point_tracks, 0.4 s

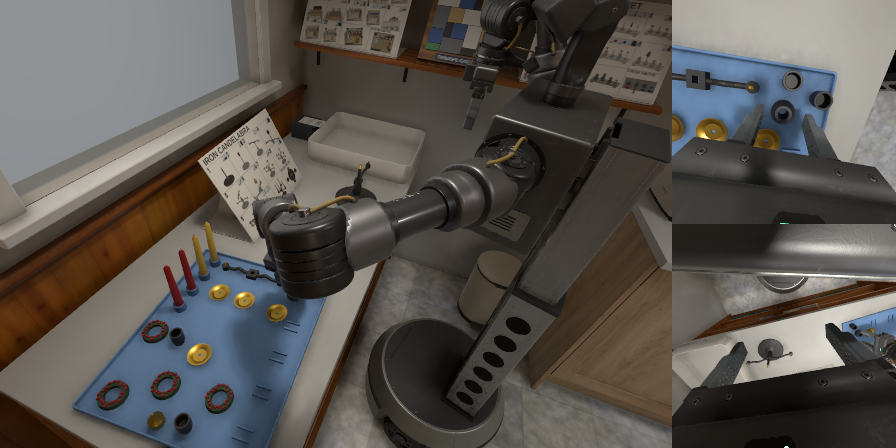R 328 -265 827, -8 76 64, -38 57 -73, 110. L -110 153 890, 2 59 81, 93 28 -23, 54. Base. Camera 766, 8 -76 -64
0: (488.3, 61.4, 0.750)
1: (472.4, 105.6, 0.874)
2: (467.4, 123.8, 0.780)
10: (286.8, 258.3, 0.793)
11: (305.7, 286.1, 0.882)
12: (280.2, 277.0, 0.898)
base: (0.000, 0.000, 0.000)

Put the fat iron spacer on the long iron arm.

0: (488.3, 61.5, 0.750)
1: (472.5, 105.6, 0.874)
2: (467.4, 123.9, 0.779)
10: (286.8, 260.4, 0.798)
11: (305.6, 287.9, 0.886)
12: (280.2, 278.8, 0.903)
base: (0.000, 0.000, 0.001)
